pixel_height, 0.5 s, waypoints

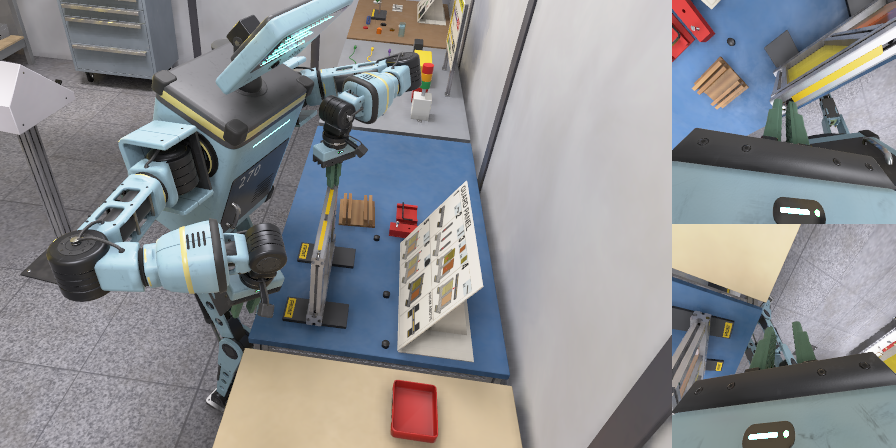R -143 813 713, -26 95 14, -82 -14 -55, 24. L 41 784 1160, 1 100 0, -79 0 -61, 8. Base. Camera 1043, 4 63 78, 100 -6 0

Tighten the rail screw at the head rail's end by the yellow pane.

R242308229499501500500 L332181258502628499492 B500500500
